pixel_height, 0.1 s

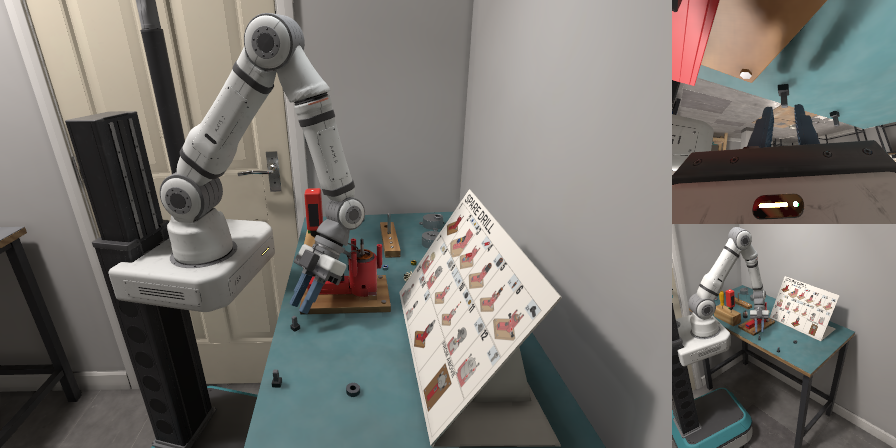R -105 508 750, -48 78 -41, 65 0 -76, 26. Camera 564, -2 39 92, 100 5 0

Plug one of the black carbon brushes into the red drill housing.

R299308044
